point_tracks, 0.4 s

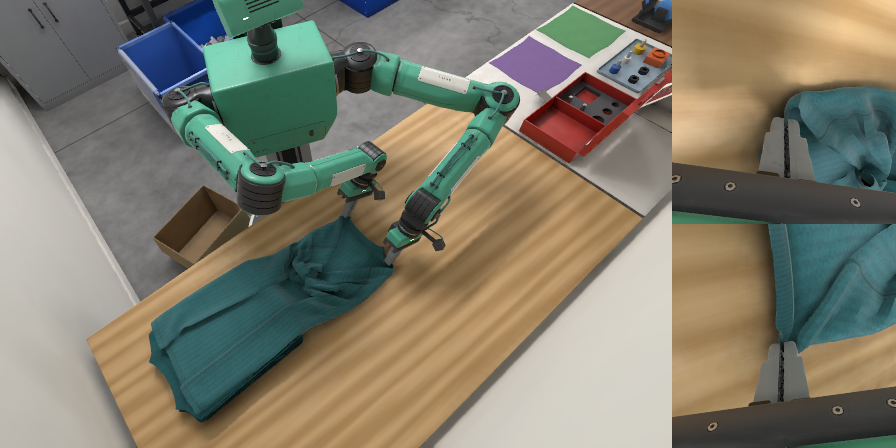R 33 -36 1250, -30 73 62, -71 26 -66, 2. L 157 103 1153, -31 71 62, -72 25 -65, 2. Base. Camera 1900, -7 -51 -86
0: (358.7, 181.2, 1.177)
1: (348.1, 210.7, 1.258)
2: (343.2, 212.4, 1.243)
10: (407.1, 229.3, 1.078)
11: (386.9, 259.7, 1.146)
12: (391.7, 257.3, 1.160)
base: (0.000, 0.000, 0.000)

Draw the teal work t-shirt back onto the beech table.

0: (359.1, 181.5, 1.179)
1: (348.3, 210.8, 1.260)
2: (343.8, 212.4, 1.247)
10: (407.4, 229.5, 1.080)
11: (387.5, 259.8, 1.149)
12: (391.9, 257.6, 1.162)
